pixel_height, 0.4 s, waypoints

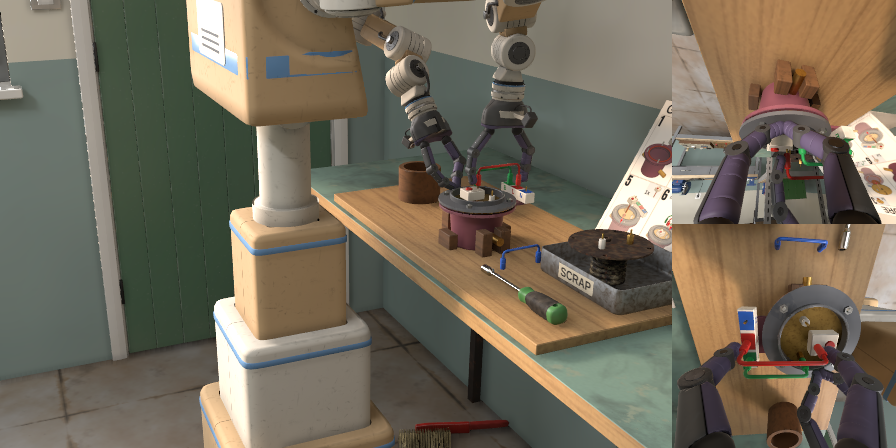R 303 445 1501, -7 100 -2, -93 -7 -36, 94, tips 0 -58 146, 0 53 147. L 223 469 1532, 36 82 -45, 79 -1 62, 0, tips 0 6 144, 0 -4 145. Base. Camera 591, 0 34 94, 100 1 0

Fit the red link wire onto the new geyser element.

R497177142500500500485t500508501i500489501 L453186117500501502501t500479487i500534477 B500500500
